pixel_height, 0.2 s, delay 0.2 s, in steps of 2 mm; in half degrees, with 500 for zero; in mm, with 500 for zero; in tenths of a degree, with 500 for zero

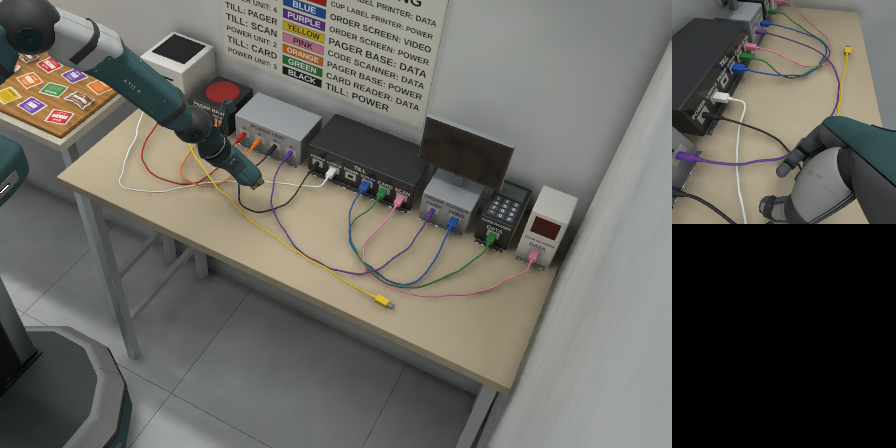R -127 1105 1147, 4 78 62, 73 41 -55, 14, tips 15 27 124, 15 68 125, 6 43 74. Base. Camera 2039, 5 74 67, 100 -6 0

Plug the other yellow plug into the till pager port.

R248173467500500500499t499499500i500500500m500500500 B628500501
